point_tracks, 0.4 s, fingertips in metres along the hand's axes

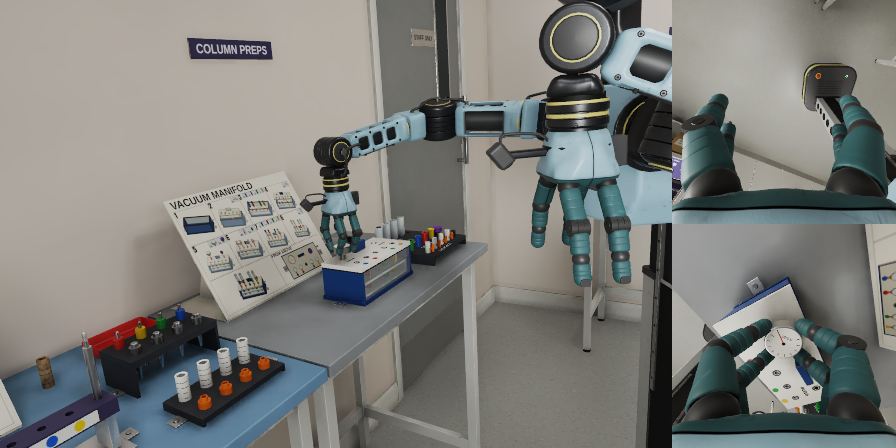R 15 52 1204, 10 97 23, -47 -16 87, 23, tips 19 -19 130, 19 19 130, -19 18 130, -19 -18 130. L 261 30 565, 10 97 23, 5 -24 97, 112, tips 19 66 131, 19 -66 131, -19 -66 131, -19 66 131. Base. Camera 451, -9 -97 -23
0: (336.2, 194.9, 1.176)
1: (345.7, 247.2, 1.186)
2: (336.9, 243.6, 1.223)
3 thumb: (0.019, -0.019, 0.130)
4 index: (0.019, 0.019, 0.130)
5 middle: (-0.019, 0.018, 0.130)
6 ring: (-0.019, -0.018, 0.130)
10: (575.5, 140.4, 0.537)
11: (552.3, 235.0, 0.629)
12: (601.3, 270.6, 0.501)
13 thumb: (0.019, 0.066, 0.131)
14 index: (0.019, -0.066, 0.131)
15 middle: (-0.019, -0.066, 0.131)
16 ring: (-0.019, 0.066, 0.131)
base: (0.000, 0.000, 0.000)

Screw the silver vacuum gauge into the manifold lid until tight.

0: (335.9, 194.7, 1.175)
1: (338.0, 247.0, 1.192)
2: (344.0, 243.6, 1.215)
3 thumb: (0.019, -0.007, 0.125)
4 index: (0.019, -0.001, 0.122)
5 middle: (-0.019, 0.000, 0.123)
6 ring: (-0.019, 0.000, 0.123)
10: (575.4, 140.2, 0.537)
11: (552.2, 234.8, 0.629)
12: (601.1, 270.3, 0.501)
